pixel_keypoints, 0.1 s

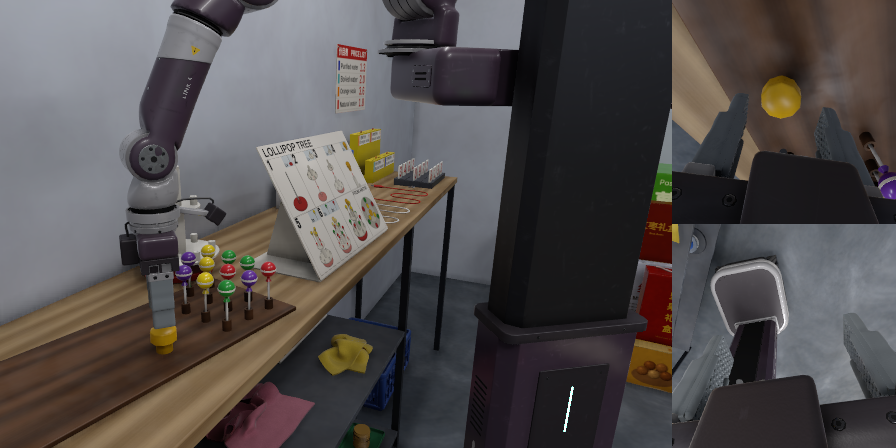R 500 -260 1213, -3 96 28, 98 -4 22, 94. L -254 123 720, -2 96 28, -42 -27 87, 58. Base. Camera 401, 3 -96 -28

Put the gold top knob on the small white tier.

R709264500 L320526506320627503333660509 B500500500
